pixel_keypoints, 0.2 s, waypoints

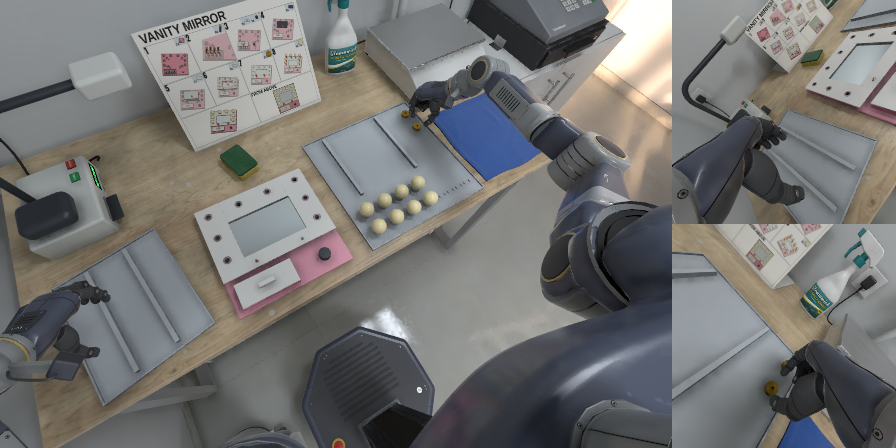R 250 -315 921, -3 44 90, -72 -63 29, 19, tips 15 23 125, 15 70 125, 6 43 74, -10 40 66, -21 39 60. L -413 172 533, -3 44 90, 17 89 -42, 74, tips 15 -2 125, 21 -91 126, 4 -91 125, -13 -92 122, -28 -94 108. Base. Camera 1611, 3 -44 -90

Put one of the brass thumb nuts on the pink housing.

R593299522587354519574341521t500500500i500500500m500500500r500500500l500500500 L203628500257692498265605502t500499500i500501500m500501500l500500500 B500500500
